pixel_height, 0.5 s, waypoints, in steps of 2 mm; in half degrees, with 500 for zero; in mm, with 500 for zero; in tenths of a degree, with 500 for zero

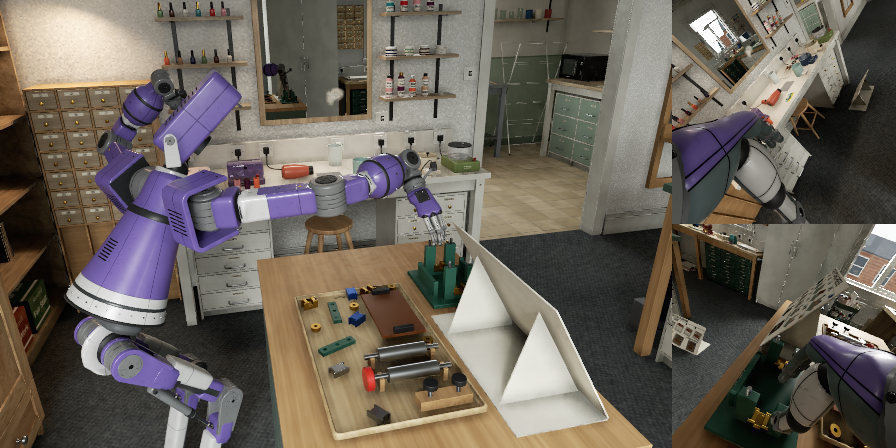R 277 574 1331, 25 97 5, 20 0 -98, 49, tips 11 20 124, 21 74 125, 4 94 126, -12 94 121. L -543 375 1857, 0 100 0, -39 0 -92, 96, tips 15 12 123, 21 -106 124, 4 -106 125, -13 -107 122. Base. Camera 1580, -1 37 93, 100 2 0

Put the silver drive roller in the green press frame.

R422231506500500500501t500499500i499500500m500499499r500500500 L192132603 B500500500
